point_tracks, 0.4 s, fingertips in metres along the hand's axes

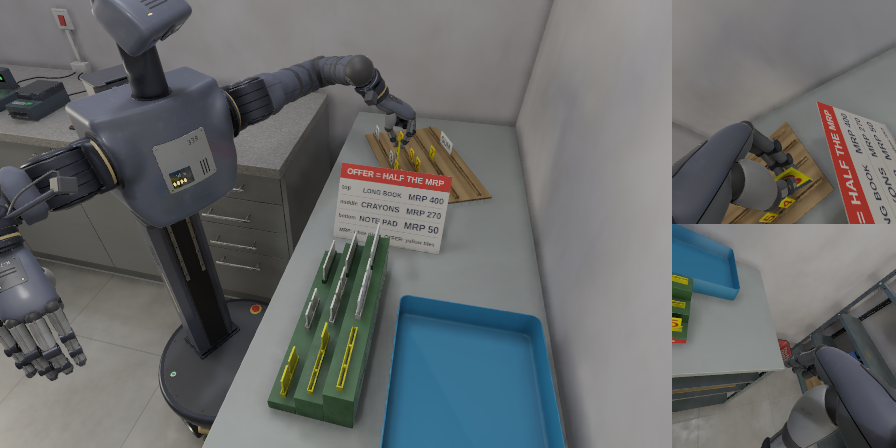R -386 153 574, 1 76 65, 61 51 -60, 96, tips 15 -12 123, 21 106 124, 4 106 125, -13 107 122, -28 104 102. L 170 -220 1088, 5 75 66, -100 6 1, 0, tips 15 -39 124, 24 -53 125, 6 -53 125, -10 -42 56, -22 -41 52. Base. Camera 1641, -1 -76 -66
0: (19.7, 273.6, 0.495)
1: (56.0, 304.7, 0.609)
2: (73.0, 359.5, 0.539)
3 thumb: (0.015, -0.012, 0.123)
4 index: (0.021, 0.106, 0.124)
5 middle: (0.004, 0.106, 0.125)
6 ring: (-0.013, 0.107, 0.122)
7 little: (-0.028, 0.104, 0.102)
10: (400.5, 99.2, 1.009)
11: (394.4, 141.8, 1.088)
12: (401.8, 141.3, 1.088)
13 thumb: (0.015, -0.039, 0.124)
14 index: (0.024, -0.053, 0.125)
15 middle: (0.006, -0.053, 0.125)
16 ring: (-0.010, -0.042, 0.056)
17 little: (-0.022, -0.041, 0.052)
base: (0.000, 0.000, 0.000)

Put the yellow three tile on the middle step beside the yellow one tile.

0: (19.6, 273.9, 0.495)
1: (55.9, 305.0, 0.608)
2: (73.0, 359.8, 0.539)
10: (393.6, 111.5, 0.924)
11: (387.3, 156.8, 1.003)
12: (395.6, 156.5, 1.002)
13 thumb: (0.017, -0.052, 0.119)
14 index: (0.022, -0.047, 0.123)
15 middle: (0.006, -0.047, 0.122)
17 little: (-0.021, -0.041, 0.052)
